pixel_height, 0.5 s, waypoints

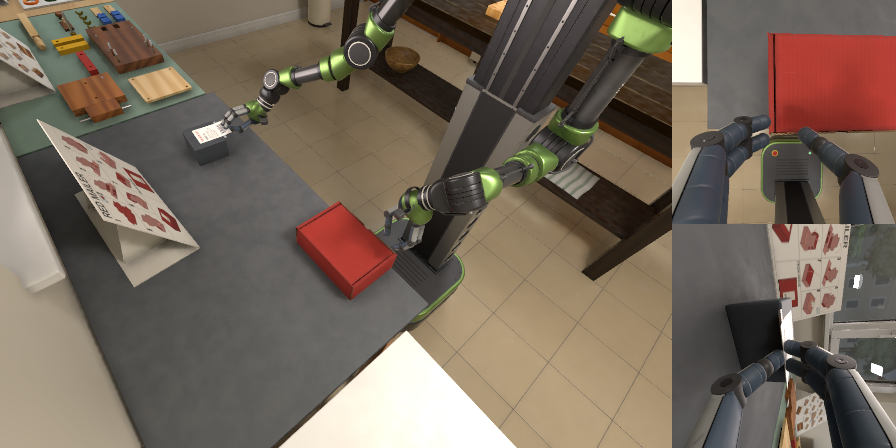R -323 786 992, -80 17 -58, -14 -98 -10, 0, tips 0 -6 145, 12 8 146, -12 8 147. L 212 719 497, -28 94 -17, -58 -2 82, 30, tips 0 24 146, 12 -23 146, -12 -23 147. Base. Camera 864, 7 80 59, 100 -8 0

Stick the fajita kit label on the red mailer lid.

R224111135500500500500t500505498i500495498m500495498 L393237145500500500499t500500500i500500500m500500500 B500500500
